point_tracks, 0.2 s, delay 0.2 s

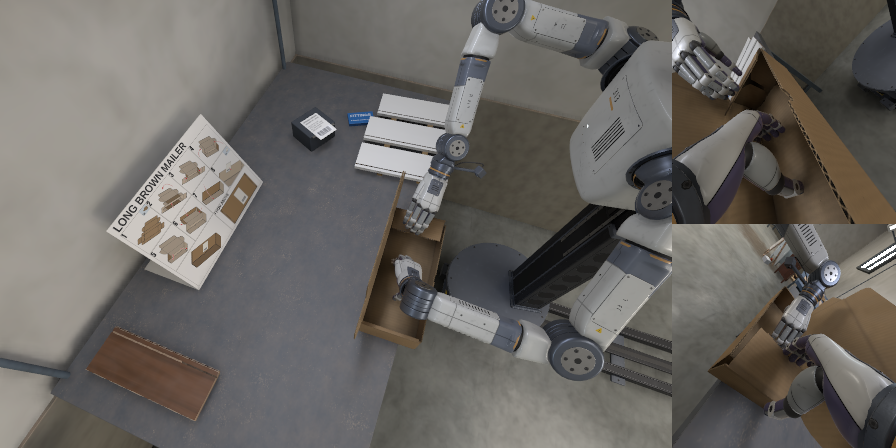R 245 -19 1030, -26 54 80, -29 75 -60, 79, tips 15 1 125, 21 98 125, 4 93 126, -12 93 122, -27 93 108. L 188 170 1018, -24 40 88, -33 83 -46, 81, tips 14 1 124, 20 -94 125, 4 -94 125, -13 -95 121, -27 -94 107. Base. Camera 982, 0 -50 -86
0: (438.1, 191.9, 0.933)
1: (420.4, 204.6, 1.059)
2: (415.6, 229.5, 1.000)
3: (0.015, 0.001, 0.125)
4: (0.021, 0.098, 0.125)
5: (0.004, 0.093, 0.126)
6: (-0.012, 0.093, 0.122)
7: (-0.027, 0.093, 0.108)
10: (418.2, 269.6, 0.912)
11: (395.3, 297.0, 0.995)
12: (403.6, 265.9, 1.041)
13: (0.014, 0.001, 0.124)
14: (0.020, -0.094, 0.125)
15: (0.004, -0.094, 0.125)
16: (-0.013, -0.095, 0.121)
17: (-0.027, -0.094, 0.107)
base: (0.000, 0.000, 0.000)

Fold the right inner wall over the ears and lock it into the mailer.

0: (435.7, 188.6, 0.963)
1: (416.3, 211.1, 1.074)
2: (415.1, 228.9, 1.004)
3: (0.015, 0.007, 0.125)
4: (0.021, 0.091, 0.126)
5: (0.004, 0.090, 0.125)
6: (-0.012, 0.089, 0.122)
7: (-0.028, 0.092, 0.108)
10: (417.2, 270.5, 0.921)
11: (394.8, 297.9, 1.003)
12: (402.8, 267.6, 1.049)
13: (0.015, 0.000, 0.124)
14: (0.021, -0.094, 0.125)
15: (0.004, -0.093, 0.125)
17: (-0.028, -0.096, 0.107)
